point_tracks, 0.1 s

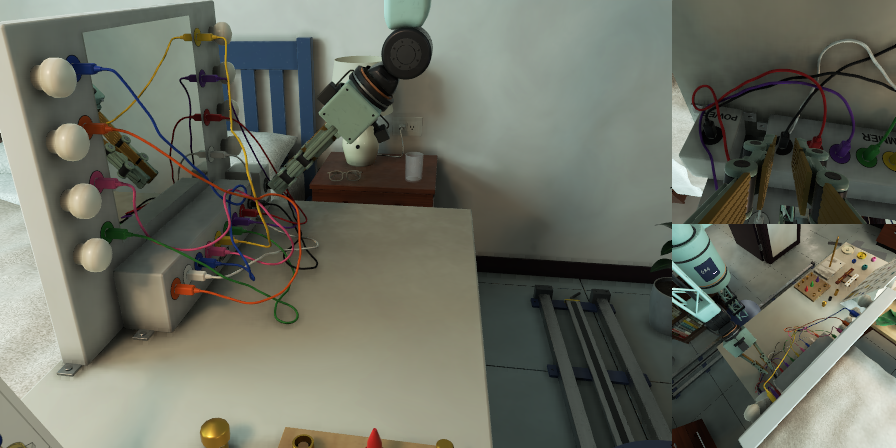R -103 -88 1098, -67 62 41, -17 41 -90, 21. Camera 479, -2 -91 -41
0: (322.9, 136.8, 1.048)
1: (285.2, 174.9, 1.116)
2: (279.8, 181.9, 1.079)

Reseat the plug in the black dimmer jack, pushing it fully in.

0: (318.9, 138.5, 1.051)
1: (281.6, 176.5, 1.119)
2: (276.1, 183.5, 1.082)
